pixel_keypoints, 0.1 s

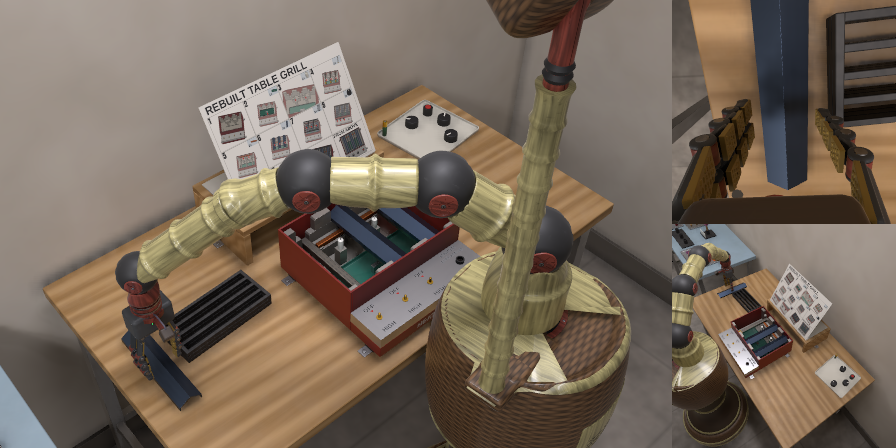R -380 291 1770, 1 71 70, 76 -46 46, 65. Base. Camera 1503, 0 -71 -70

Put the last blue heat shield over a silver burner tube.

R317655508309722508343691508 B500500500
